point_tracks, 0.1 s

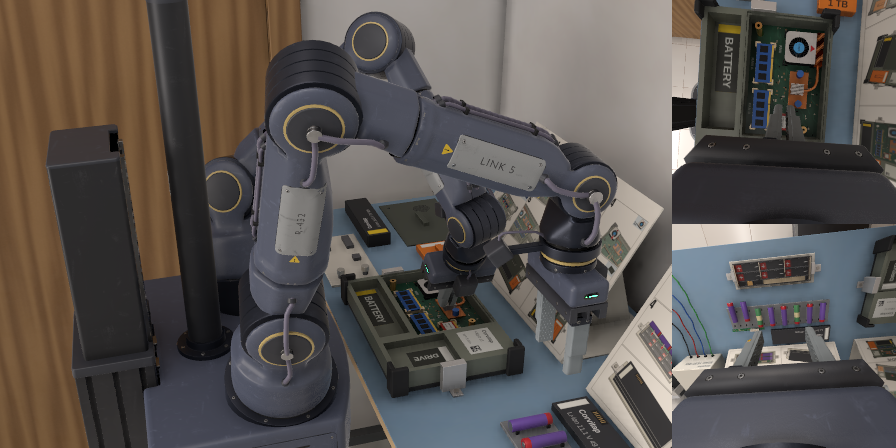R 272 151 1025, 3 89 45, -25 -43 87, 60. L 191 128 1442, -9 59 80, 97 -13 21, 6. Base. Camera 845, -3 -89 -45
0: (566.7, 260.7, 0.970)
1: (573.6, 365.1, 0.990)
2: (542.0, 328.4, 1.059)
10: (460.9, 258.1, 1.346)
11: (453.3, 296.0, 1.444)
12: (439.3, 298.3, 1.439)
base: (0.000, 0.000, 0.000)

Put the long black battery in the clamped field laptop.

0: (566.1, 260.4, 0.970)
1: (573.1, 364.8, 0.990)
2: (541.5, 328.2, 1.059)
10: (448.4, 229.5, 1.379)
11: (453.5, 269.3, 1.479)
12: (418.3, 274.8, 1.465)
